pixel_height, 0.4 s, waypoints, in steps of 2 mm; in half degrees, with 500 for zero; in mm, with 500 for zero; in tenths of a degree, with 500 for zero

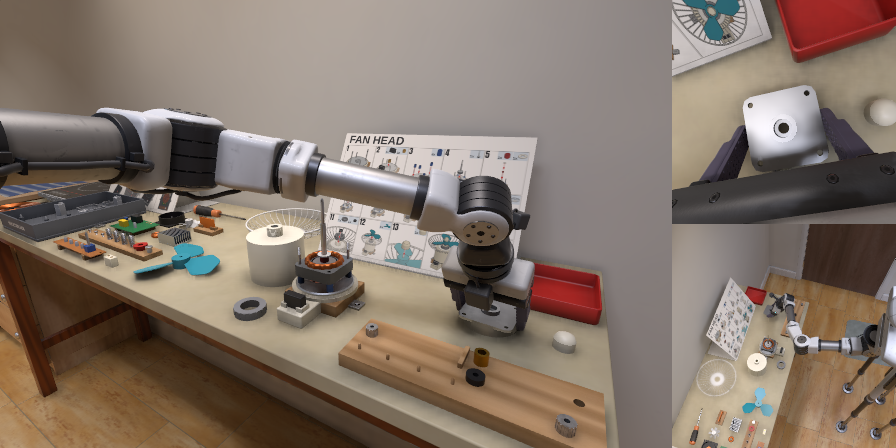R 235 319 499, 30 87 40, 80 0 -61, 80. Base. Camera 1140, -1 32 95, 100 3 0

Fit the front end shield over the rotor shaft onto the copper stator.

R489306414500500500490 B500500500
